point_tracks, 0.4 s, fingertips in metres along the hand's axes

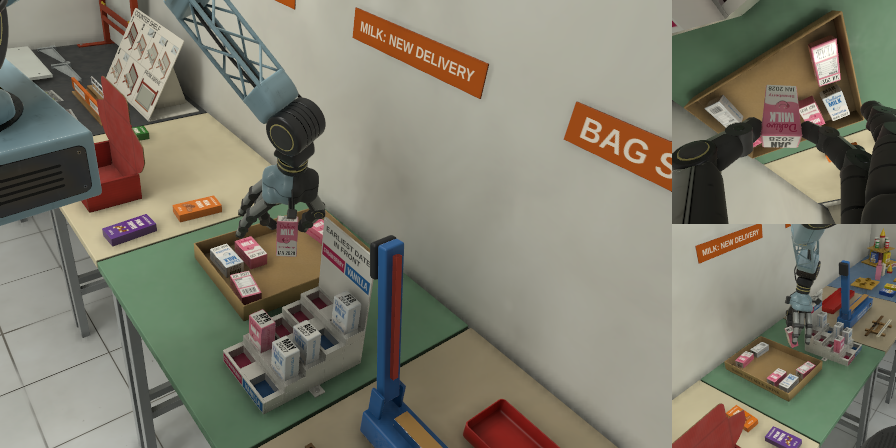R -108 -3 1281, -13 63 77, -99 -6 -11, 41, tips 0 -36 176, 30 95 176, 0 28 178, -30 95 176. Camera 925, 8 -82 -57
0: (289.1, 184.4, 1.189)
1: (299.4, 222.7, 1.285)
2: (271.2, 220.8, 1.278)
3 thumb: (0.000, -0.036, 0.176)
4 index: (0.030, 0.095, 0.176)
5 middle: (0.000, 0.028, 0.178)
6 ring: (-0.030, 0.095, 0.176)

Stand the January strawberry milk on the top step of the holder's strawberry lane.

0: (275.4, 193.2, 1.133)
1: (289.8, 229.1, 1.232)
2: (268.5, 224.3, 1.237)
3 thumb: (0.000, -0.028, 0.174)
5 middle: (0.000, 0.015, 0.174)
